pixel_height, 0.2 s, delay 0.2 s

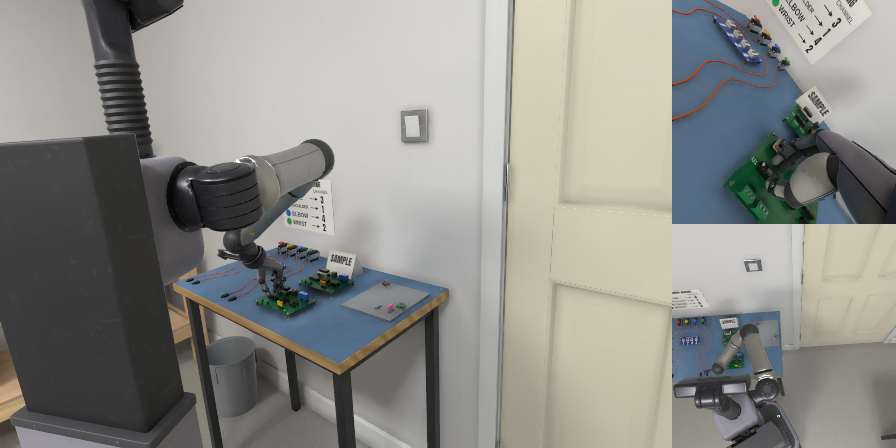R -212 458 1068, 0 100 -1, 67 0 74, 15, tips 12 26 104, 20 53 105, 6 54 105, -9 36 47. Base. Camera 495, -2 25 97, 100 7 0

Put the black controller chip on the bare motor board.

R271290039501500500497t501502500i500497500m500496500r500498507 B500500500
